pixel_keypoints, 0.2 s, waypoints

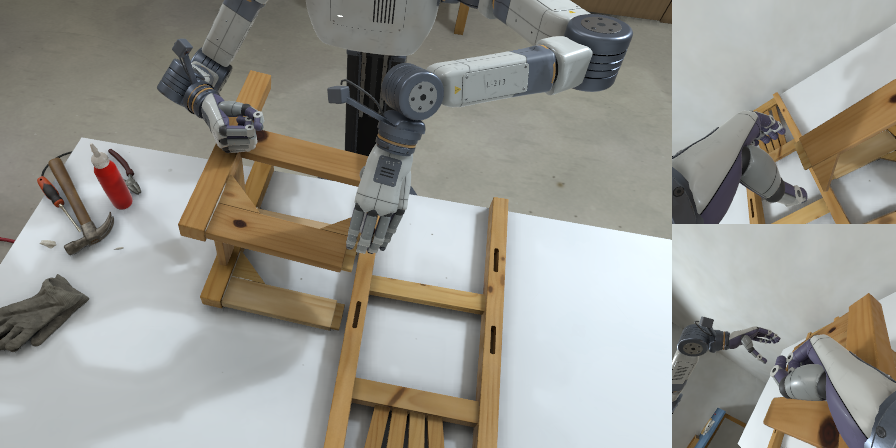R -118 -172 972, 99 12 -2, -11 82 -57, 0, tips 35 65 102, 21 42 63, 5 40 64, -10 38 59, -22 37 54. L 41 -9 880, -16 50 85, 22 -83 52, 84, tips 15 3 124, 21 -96 125, 4 -97 126, -13 -97 121, -27 -94 107. Base. Camera 1887, 0 -55 -83

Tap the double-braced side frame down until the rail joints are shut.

R370344506436348504434360504t500500500i500500500m500501500r500500500l500500500 L541420499531448498518522500t500500500i500500500m500500500l499497498 B500500500
